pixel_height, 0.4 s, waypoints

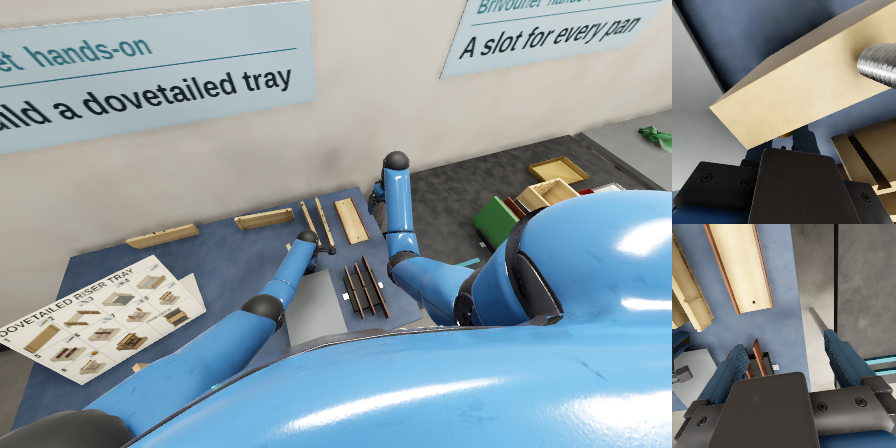R 183 701 524, 0 100 0, 95 0 31, 94. L -102 921 379, -1 100 0, 19 0 98, 26. Base. Camera 937, 0 84 54, 100 0 0

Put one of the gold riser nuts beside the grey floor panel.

R382206236 L312264014500500499512 B500500500
